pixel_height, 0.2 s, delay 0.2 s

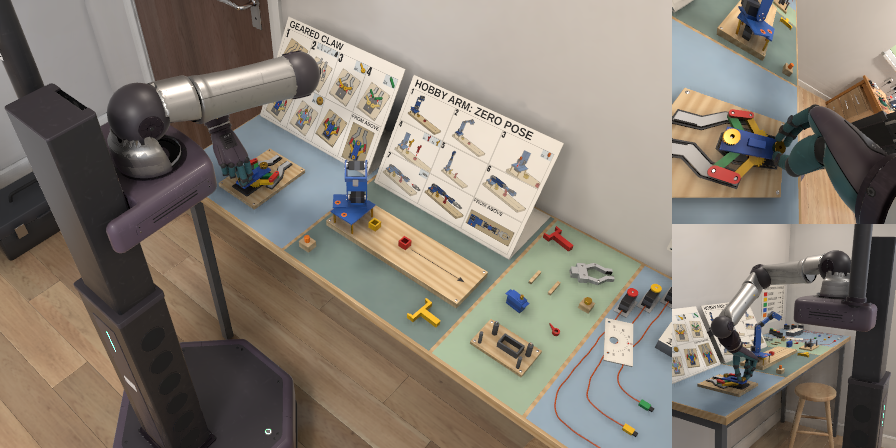R -281 1195 1341, 0 100 0, 51 0 -86, 14, tips 15 31 124, 24 61 125, 7 60 125, -10 42 56, -22 42 51. Base. Camera 1248, -2 72 70, 100 3 0

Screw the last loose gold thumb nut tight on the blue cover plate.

R241176053500501500504t500497500i500503500m500503500r500500500l500500500 B500500500
